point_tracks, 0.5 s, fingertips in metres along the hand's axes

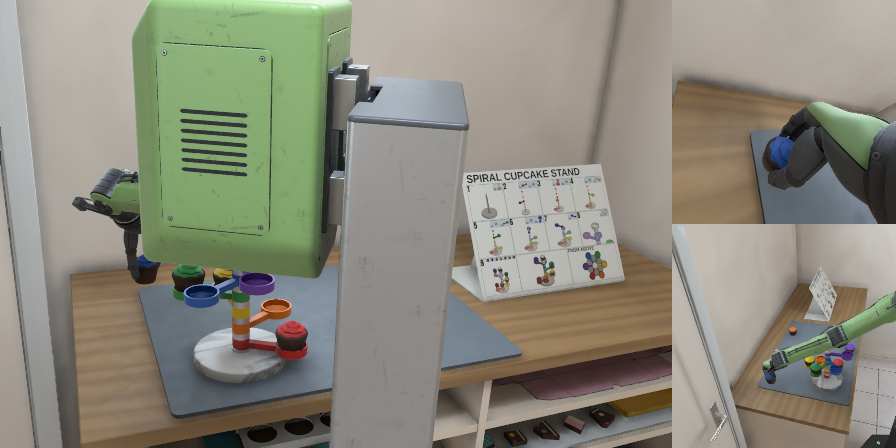R -399 88 1414, -4 94 34, 31 -31 90, 48, tips 15 13 124, 24 75 126, 6 75 125, -10 40 61. Base. Camera 671, 5 -94 -34
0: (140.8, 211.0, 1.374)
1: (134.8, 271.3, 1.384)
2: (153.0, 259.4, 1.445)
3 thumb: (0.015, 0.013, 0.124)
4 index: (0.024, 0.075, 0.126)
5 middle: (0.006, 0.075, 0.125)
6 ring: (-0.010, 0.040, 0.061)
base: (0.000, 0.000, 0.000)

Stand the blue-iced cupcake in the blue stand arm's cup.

0: (109.6, 164.1, 1.307)
1: (106.0, 226.6, 1.324)
2: (121.4, 218.5, 1.372)
3 thumb: (0.015, 0.019, 0.125)
4 index: (0.023, 0.073, 0.125)
5 middle: (0.006, 0.072, 0.124)
6 ring: (-0.010, 0.041, 0.059)
